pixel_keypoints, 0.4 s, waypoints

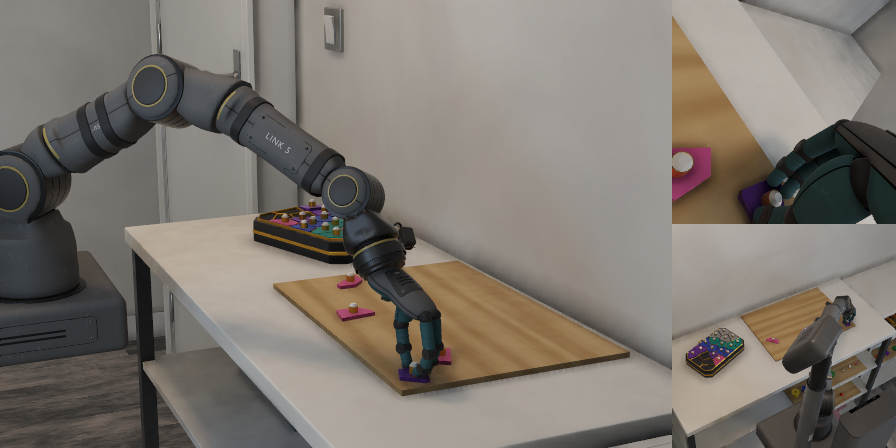R 95 165 1340, 1 97 24, 58 19 -79, 17, tips 13 24 105, 18 54 105, 3 54 105. Base. Camera 513, -1 -97 -24

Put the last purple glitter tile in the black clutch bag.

R579563502569700500586711504t500505500i500495500m500495500 B500501500
